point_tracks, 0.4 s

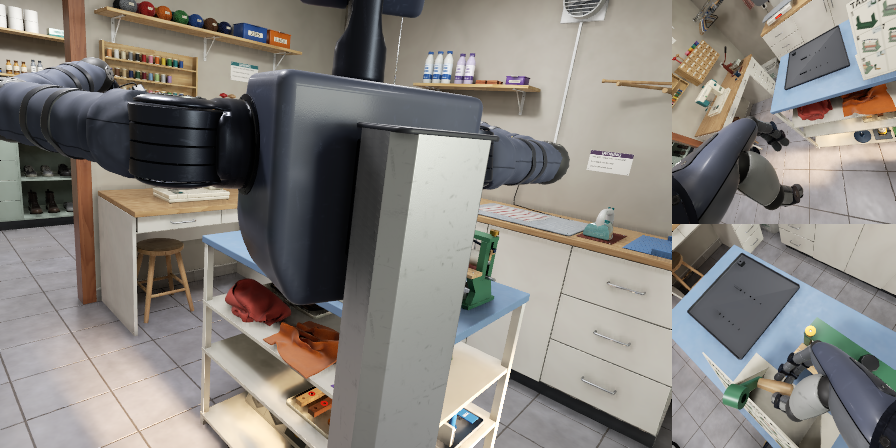R 196 -114 1268, -76 65 -6, 26 38 89, 13, tips 15 33 124, 23 61 125, 6 61 125, -10 43 56, -22 42 51. L -489 -148 1049, -9 97 24, -30 20 -93, 56, tips 15 -11 124, 23 -83 125, 7 -83 125, -10 -40 66, -21 -39 60. Base. Camera 499, 10 -97 -24
0: (430.8, 158.9, 1.275)
1: (400.1, 182.0, 1.253)
2: (401.4, 187.1, 1.282)
3: (0.015, 0.033, 0.124)
4: (0.023, 0.061, 0.125)
5: (0.006, 0.061, 0.125)
6: (-0.010, 0.043, 0.056)
7: (-0.022, 0.042, 0.051)
10: (135.7, 112.9, 1.020)
11: (124.9, 164.1, 1.013)
12: (147.6, 161.8, 1.084)
13: (0.015, -0.011, 0.124)
14: (0.023, -0.083, 0.125)
15: (0.007, -0.083, 0.125)
16: (-0.010, -0.040, 0.066)
17: (-0.021, -0.039, 0.060)
base: (0.000, 0.000, 0.000)

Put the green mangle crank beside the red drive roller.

0: (431.9, 159.2, 1.274)
1: (401.4, 183.2, 1.258)
2: (402.2, 186.3, 1.276)
3: (0.017, 0.054, 0.117)
4: (0.022, 0.050, 0.122)
5: (0.005, 0.052, 0.121)
6: (-0.010, 0.044, 0.055)
7: (-0.021, 0.041, 0.051)
10: (137.3, 112.6, 1.020)
11: (126.3, 163.8, 1.013)
12: (148.9, 161.6, 1.085)
14: (0.023, -0.082, 0.125)
15: (0.007, -0.082, 0.125)
base: (0.000, 0.000, -0.213)
